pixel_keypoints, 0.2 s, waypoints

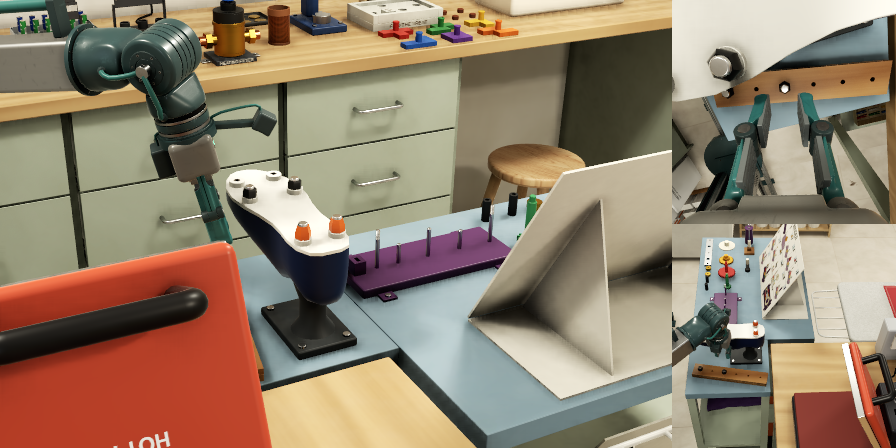R -146 5 1218, 22 85 48, 22 43 -88, 26. Base. Camera 667, 1 -90 -44

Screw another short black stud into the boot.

R356435518381545517387570518 B499500500
